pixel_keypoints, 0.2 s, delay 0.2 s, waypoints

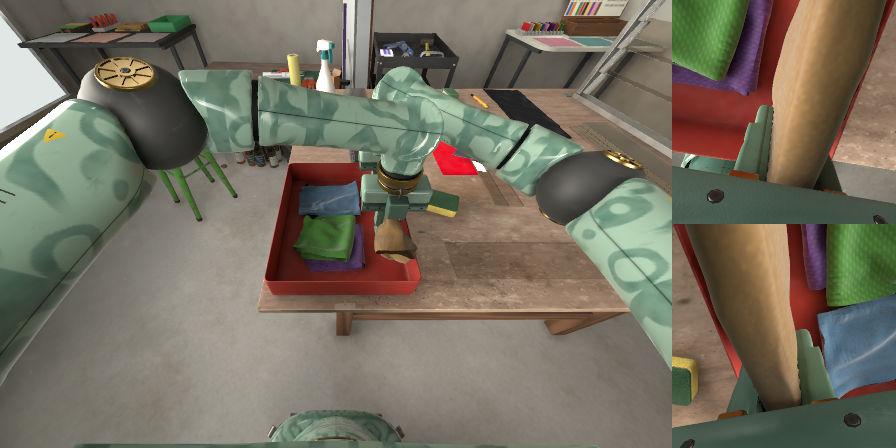R 106 -81 550, 1 65 76, -100 1 0, 19. L 101 8 470, 1 64 77, 100 1 -2, 19. Base. Head 0 50. Camera 495, 0 -64 -77

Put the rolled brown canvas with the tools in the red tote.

R539386525539452522526452522 L544441532543506526529507524 B500500500
